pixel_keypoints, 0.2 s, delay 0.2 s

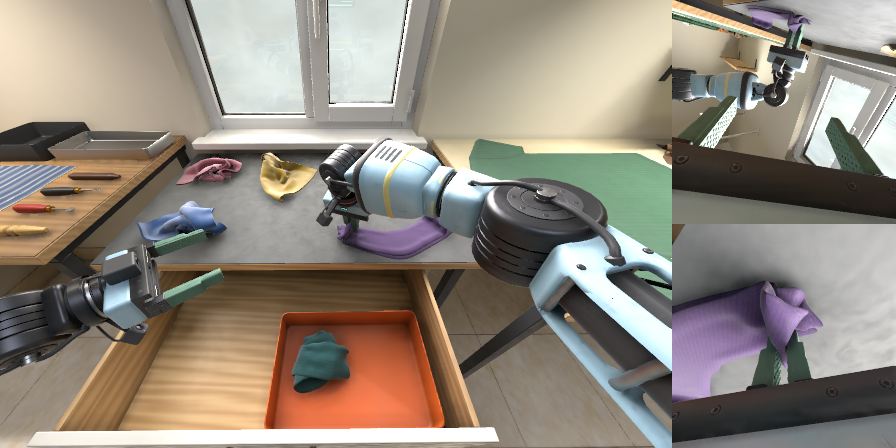R 46 5 620, 16 56 81, -90 -25 35, 8. L -218 52 375, 80 -36 47, -60 -53 60, 101. Base. Head 0 43. Camera 610, 0 -73 -68

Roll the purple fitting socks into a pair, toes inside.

R511461504519504505513501501 L279599502 B500500500
